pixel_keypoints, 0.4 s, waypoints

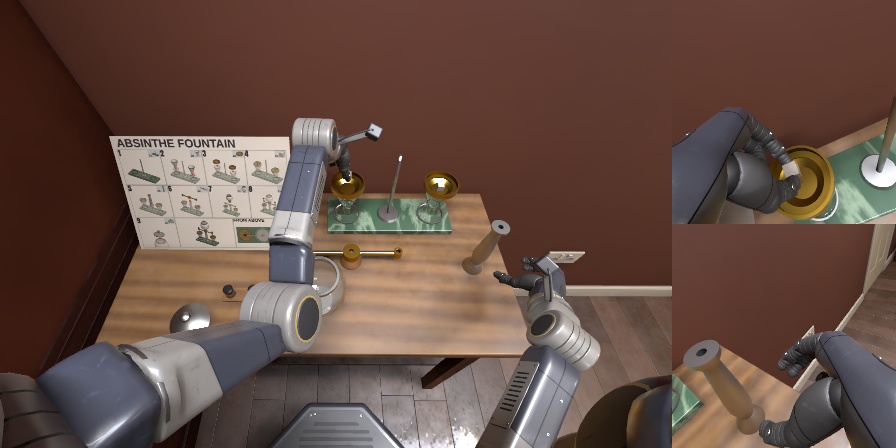R 386 100 677, -23 -13 96, 94 -27 19, 58, tips 15 10 124, 23 83 126, 6 83 125, -10 40 66, -22 40 59. L 27 -127 771, 25 57 78, 3 81 -59, 4, tips 15 -33 124, 16 -59 125, 7 -45 63, -10 -42 56, -22 -42 51. Base. Head 0 54. Camera 734, 0 -59 -81

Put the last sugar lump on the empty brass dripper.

R727594499660576498691559500t500500499i500500500m500501501r500500500l500500500 L498371512511430513511423508t501490497i501509497m500501501r500500500l501500500 B500500500 E501500
